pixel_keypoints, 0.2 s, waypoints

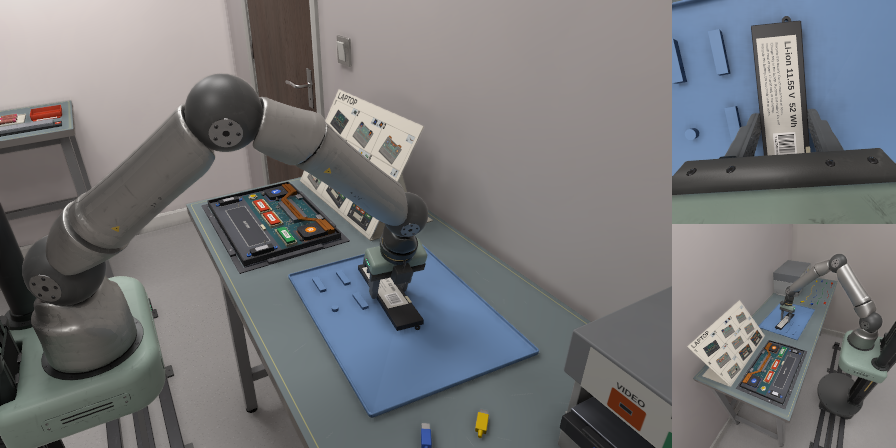R 108 132 1037, -6 67 74, 95 -19 24, 55. Base. Camera 648, -5 -87 -49

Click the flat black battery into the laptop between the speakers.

R557526493534587495564576493 B500500500
